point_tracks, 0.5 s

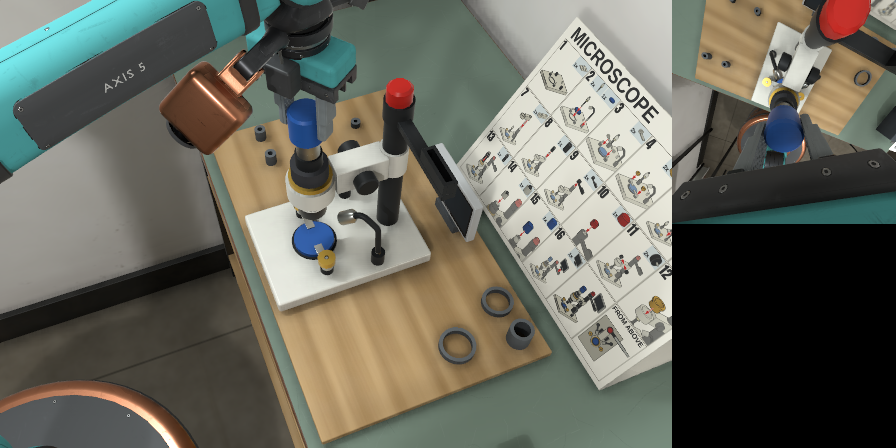R -36 -123 784, 1 57 82, 85 43 -31, 43. Camera 864, -1 -57 -82
0: (299.0, 38.0, 0.686)
1: (283.1, 109.2, 0.794)
2: (327.4, 129.4, 0.775)

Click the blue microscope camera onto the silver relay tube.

0: (299.4, 43.2, 0.692)
1: (286.8, 114.8, 0.799)
2: (324.0, 131.8, 0.782)
